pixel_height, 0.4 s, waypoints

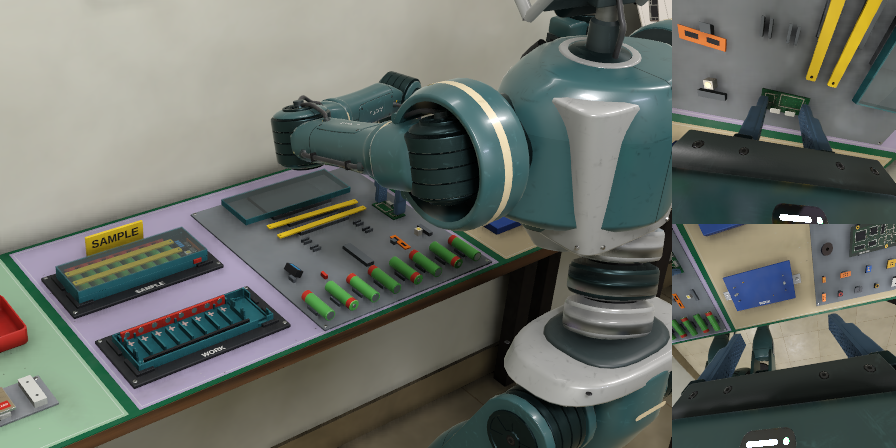R 434 693 1646, 0 100 0, 80 0 60, 110. L 140 914 1604, 0 100 0, -59 0 80, 41. Base. Camera 934, 2 52 86, 100 -5 0

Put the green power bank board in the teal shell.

R570082241 L389201017500500500460 B500500500
